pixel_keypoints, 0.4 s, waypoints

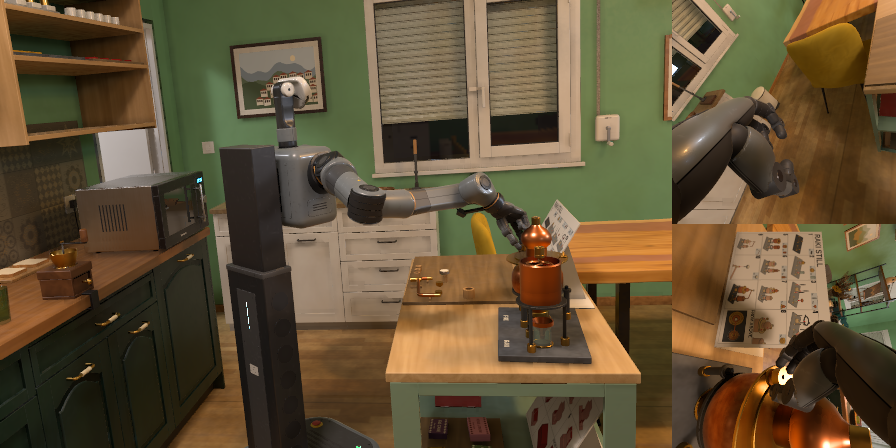R 539 58 1820, 40 90 -18, 71 -18 69, 24, tips 17 27 123, 25 67 125, 6 69 125, -13 42 58. L -9 -114 2649, 8 98 20, -81 18 -56, 17, tips 17 -23 108, 26 -69 109, 6 -44 75, -13 -40 67. Base. Camera 1464, -8 -98 -20

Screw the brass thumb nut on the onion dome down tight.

R662476487682532494684526504t500498500i500501500m500500499r500499506 L495416500493459500500457500t500501500i500500500m500500500r500500499 B500500500
